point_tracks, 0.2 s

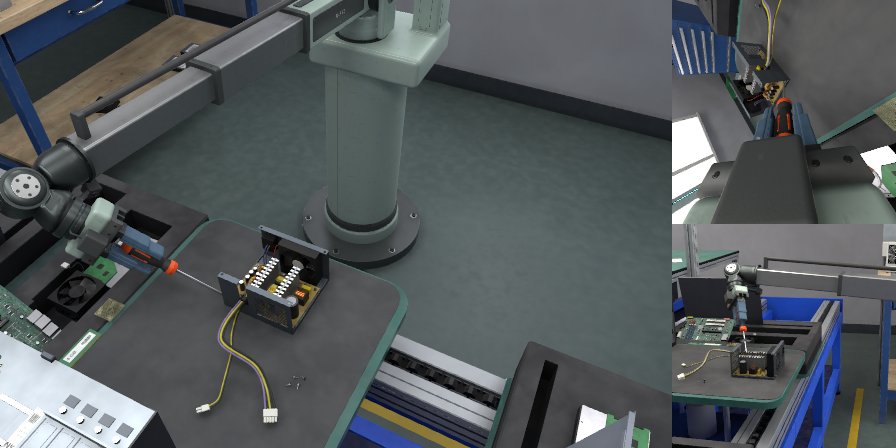R -317 59 938, 74 48 46, -64 70 30, 27. Camera 855, -1 -70 -72
0: (81.9, 223.5, 0.882)
1: (156.7, 247.8, 0.931)
2: (141.8, 266.7, 0.945)

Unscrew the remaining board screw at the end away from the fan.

0: (83.7, 221.3, 0.879)
1: (153.7, 252.1, 0.933)
2: (147.0, 260.1, 0.939)
